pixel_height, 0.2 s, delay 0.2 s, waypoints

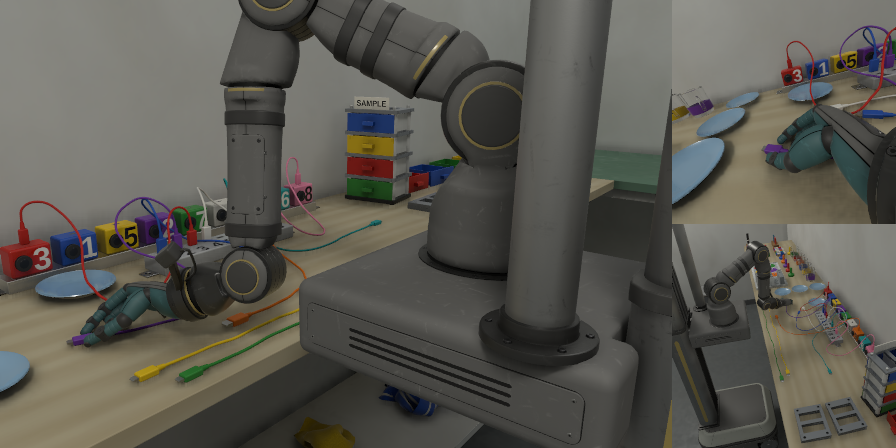R -295 317 656, -75 50 -44, -50 -1 86, 9, tips 14 24 105, 13 55 105, 5 36 63. Base. Camera 326, 0 26 96, 100 0 0

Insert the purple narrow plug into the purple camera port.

R091334008500502499491t499508500i500494500m500500500 B500500500
